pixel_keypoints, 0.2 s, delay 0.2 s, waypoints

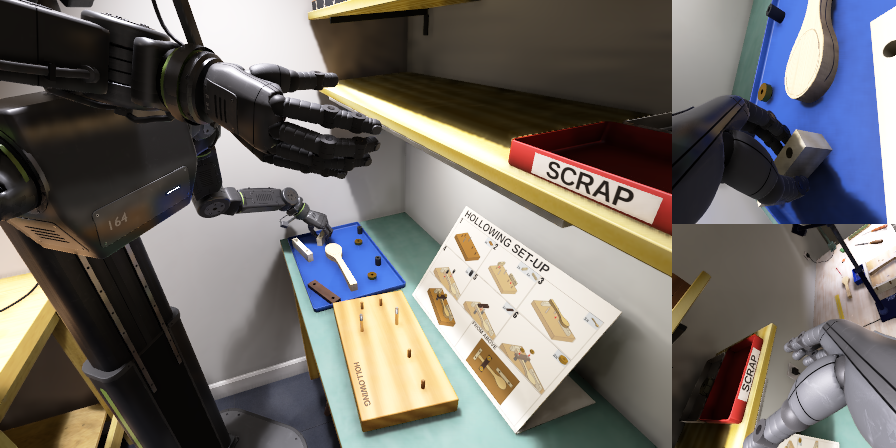R 9 -104 298, 93 -10 35, 32 69 -66, 81, tips 13 -10 103, 18 89 104, 3 90 105, -11 90 102, -24 88 86. L -53 45 1293, 18 64 74, -95 -8 30, 28, tips 13 -18 105, 20 -58 106, 5 -59 105, -8 -34 56, -17 -33 50. Base. Camera 703, -8 -87 -49

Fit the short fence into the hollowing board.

R360315499490284499530364499 L478486501481516499489518503t500493500i500510500m500508500r500500500l499500500 B500500500
